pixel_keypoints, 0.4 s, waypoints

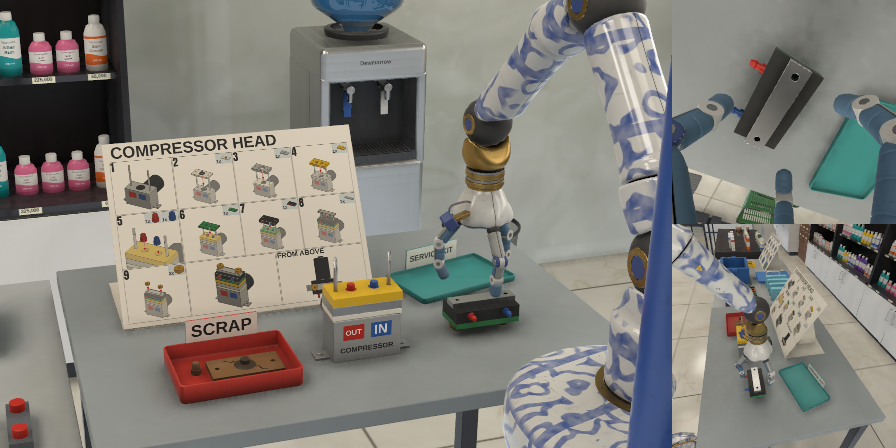R 229 79 1779, 0 93 37, -30 -35 89, 97, tips 0 -57 147, 49 28 147, -49 28 147. Base. Camera 797, 1 -93 -36

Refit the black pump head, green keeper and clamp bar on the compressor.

R642521512656647511624601513t500500500i500500500m500500500 B500500500
